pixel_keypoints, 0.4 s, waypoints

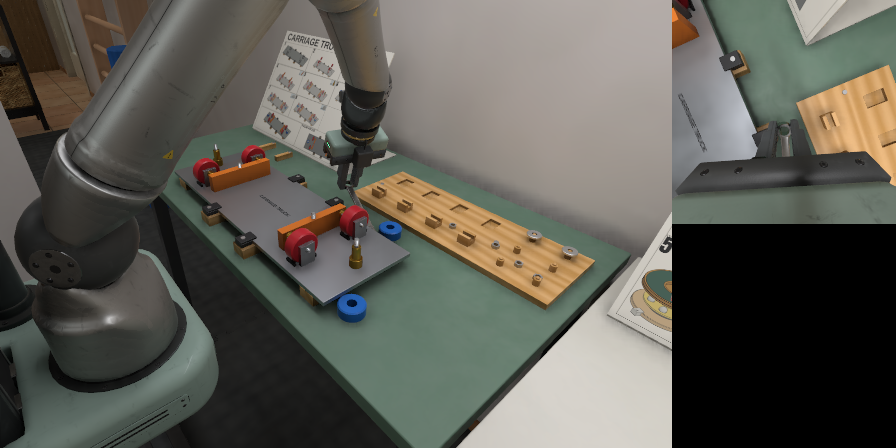R 25 -88 844, -13 64 76, 93 -20 32, 18. Base. Camera 423, 1 -84 -55

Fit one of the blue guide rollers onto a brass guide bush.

R520354523504423527518421522
